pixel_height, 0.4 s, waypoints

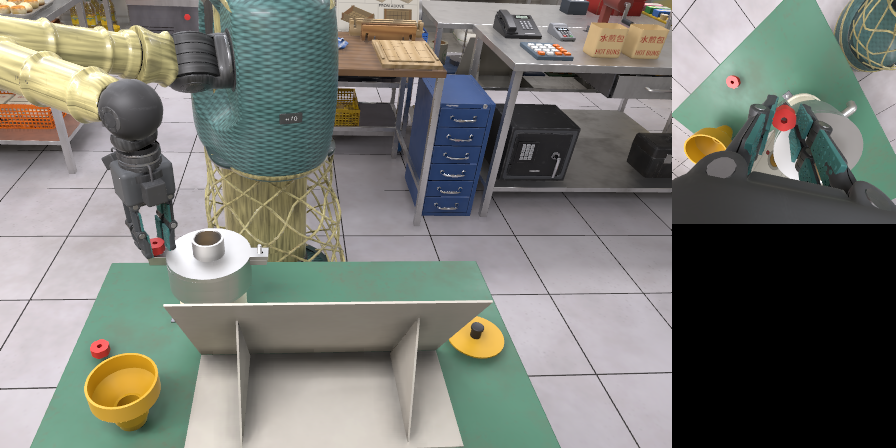R -282 539 713, -1 100 1, 77 0 63, 27. Camera 728, 3 57 82, 100 -5 0

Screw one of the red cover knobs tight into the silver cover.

R154238188499564500473
